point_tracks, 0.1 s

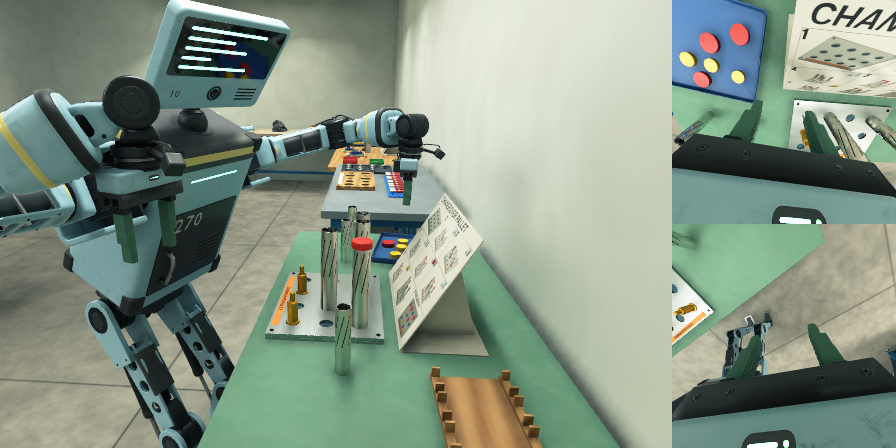R -279 33 647, -1 95 30, -40 27 -87, 65. L 209 -75 1265, -2 96 29, -21 28 -94, 58. Base. Camera 542, 2 -96 -29
0: (139.2, 165.7, 0.611)
1: (170.2, 236.5, 0.684)
2: (126.2, 254.4, 0.610)
10: (409.1, 156.7, 1.230)
11: (405.5, 200.6, 1.228)
12: (406.8, 194.6, 1.302)
base: (0.000, 0.000, 0.000)

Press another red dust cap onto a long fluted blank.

0: (139.0, 165.8, 0.611)
1: (170.2, 236.6, 0.684)
2: (126.1, 254.5, 0.610)
10: (417.0, 159.5, 1.270)
11: (413.7, 202.1, 1.268)
12: (414.6, 196.1, 1.342)
